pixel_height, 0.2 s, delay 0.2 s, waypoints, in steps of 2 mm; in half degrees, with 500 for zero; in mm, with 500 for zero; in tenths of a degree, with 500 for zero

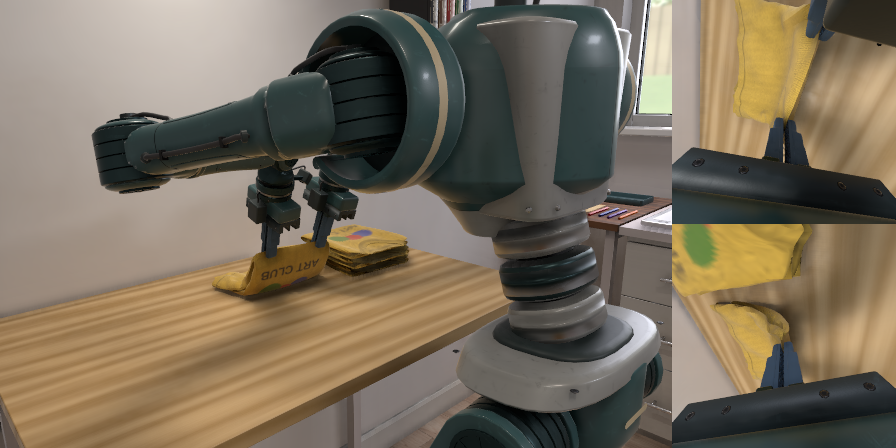R -42 286 1053, -27 95 16, 64 31 -70, 3. L -136 283 983, -16 94 30, 63 33 -71, 4. Base. Camera 1186, -1 23 97, 100 2 0

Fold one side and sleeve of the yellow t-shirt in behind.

R331259433503501502501 L281271433501500500501 B500500500
